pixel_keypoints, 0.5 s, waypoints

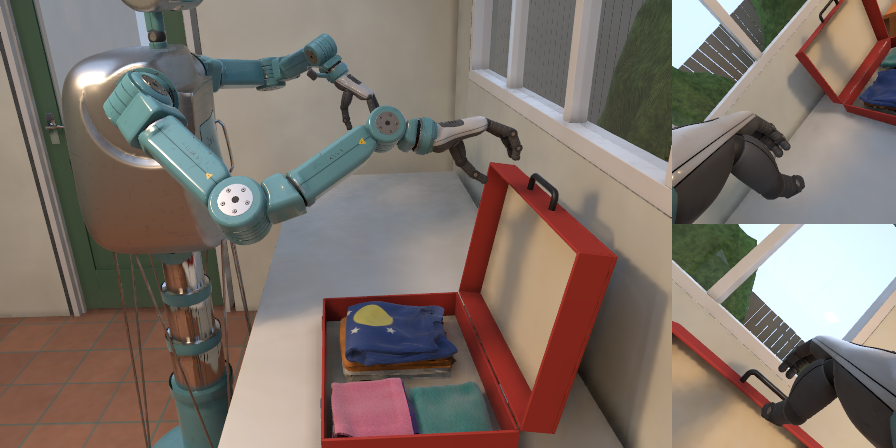R 291 -107 1003, 69 66 30, 72 -65 -23, 51, tips 15 14 124, 21 80 125, 4 80 126. L 64 -267 1500, 4 92 38, -97 -6 25, 41, tips 15 -19 124, 21 -75 125, 4 -75 125. Base. Camera 749, -5 -92 -38

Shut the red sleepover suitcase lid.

R648358487677446486709401483t500501500i500500500m500499500 L521284500513351499533352501t500500500i500500500m500500500
